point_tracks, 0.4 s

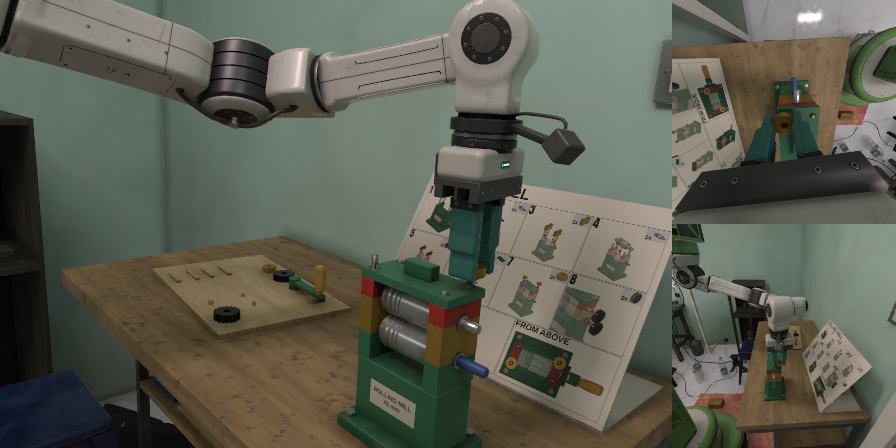R 144 42 589, -4 97 23, -67 14 -73, 27. Base. Camera 393, 4 -97 -23
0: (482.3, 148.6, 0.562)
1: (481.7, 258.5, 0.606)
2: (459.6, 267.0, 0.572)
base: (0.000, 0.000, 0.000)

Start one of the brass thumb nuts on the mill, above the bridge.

0: (481.4, 155.9, 0.564)
1: (478.8, 269.2, 0.593)
2: (461.0, 269.5, 0.589)
